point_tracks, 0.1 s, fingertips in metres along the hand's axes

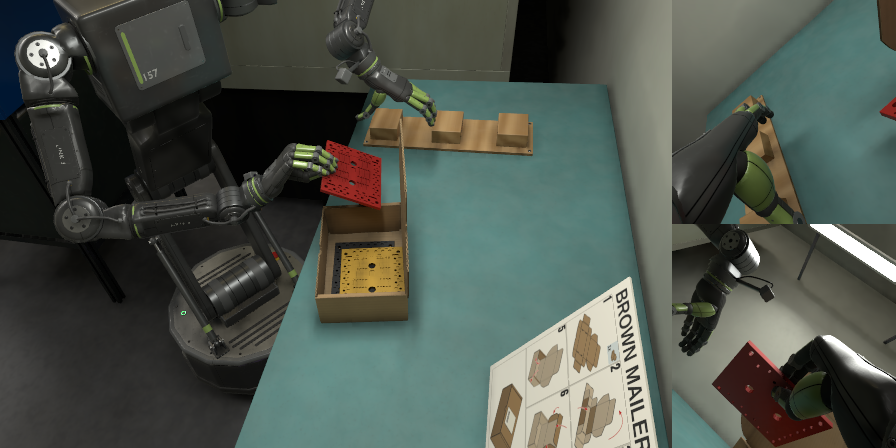R -11 -118 1110, 99 8 6, 10 -85 -51, 0, tips 17 39 123, 21 56 126, 3 52 125, -12 49 121, -27 49 108. L 137 -229 1264, 11 71 69, -96 -10 25, 96, tips 15 36 106, 21 -130 107, 4 -130 108, -12 -131 105, -30 -124 85. Base. Camera 1690, -11 -71 -69
0: (270.2, 159.4, 1.103)
1: (329.1, 169.3, 1.115)
2: (330.1, 160.3, 1.105)
3 thumb: (0.017, 0.039, 0.123)
4 index: (0.021, 0.056, 0.126)
5 middle: (0.003, 0.052, 0.125)
6 ring: (-0.012, 0.049, 0.121)
7 little: (-0.027, 0.049, 0.108)
10: (392.7, 76.7, 1.180)
11: (369.7, 122.1, 1.278)
12: (419.6, 124.9, 1.249)
13 thumb: (0.015, 0.036, 0.106)
14 index: (0.021, -0.130, 0.107)
15 middle: (0.004, -0.130, 0.108)
16 ring: (-0.012, -0.131, 0.105)
17 little: (-0.030, -0.124, 0.085)
base: (0.000, 0.000, 0.000)

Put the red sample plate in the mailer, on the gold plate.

0: (270.2, 168.0, 1.072)
1: (330.6, 179.1, 1.087)
2: (331.8, 170.0, 1.077)
3 thumb: (0.016, 0.075, 0.102)
4 index: (0.019, 0.027, 0.110)
5 middle: (0.005, 0.042, 0.119)
6 ring: (-0.011, 0.045, 0.119)
7 little: (-0.027, 0.049, 0.109)
10: (392.6, 76.8, 1.180)
11: (369.7, 122.1, 1.278)
12: (419.6, 125.0, 1.249)
13 thumb: (0.015, 0.037, 0.106)
17 little: (-0.031, -0.125, 0.083)
